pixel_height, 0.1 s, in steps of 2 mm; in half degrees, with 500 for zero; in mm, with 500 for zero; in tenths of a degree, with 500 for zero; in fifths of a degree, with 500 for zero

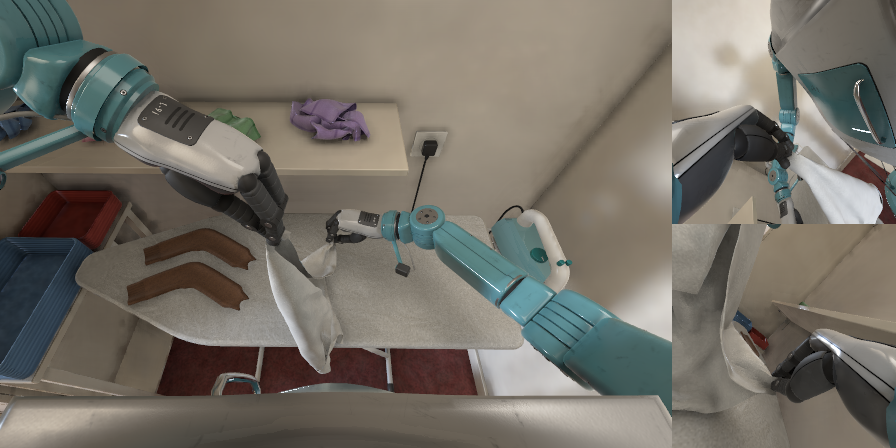R -11 584 380, -55 82 16, -79 -57 24, 0, tips 15 38 123, 21 48 125, 5 40 121. L -74 244 168, 24 97 -5, -95 25 21, 0, tips 15 -55 122, 22 -60 125, 5 -39 120. Base. Head 0 54. Camera 1587, 0 81 58, 100 0 0

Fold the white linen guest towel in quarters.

R344235504498501497500t504528486i497479489m499498498 L244230668499496500500t504477487i498520491m500502499 B500500500
